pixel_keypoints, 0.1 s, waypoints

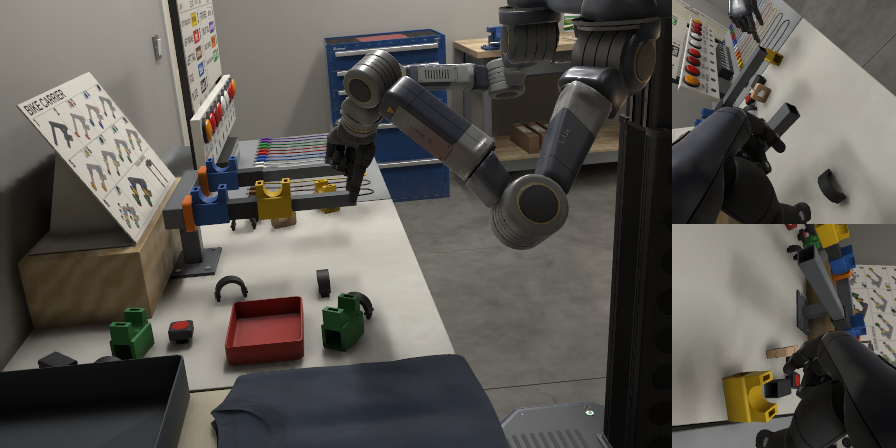R 21 -153 1727, -38 80 46, -43 28 -86, 43, tips 15 7 124, 15 87 126, 6 43 75, -10 41 65, -21 39 59. L 27 -60 1222, -18 93 32, 5 33 -94, 39, tips 15 -10 124, 15 -83 125, 6 -44 74, -10 -40 66, -21 -39 59. Base. Camera 560, -8 -94 -34

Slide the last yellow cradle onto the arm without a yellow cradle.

R518344487511403493493412494t501500500i500501500m500501499r500500500l500500499 L527348499515455502513442498t500500500i500500500m500500499l500500500 B500500500
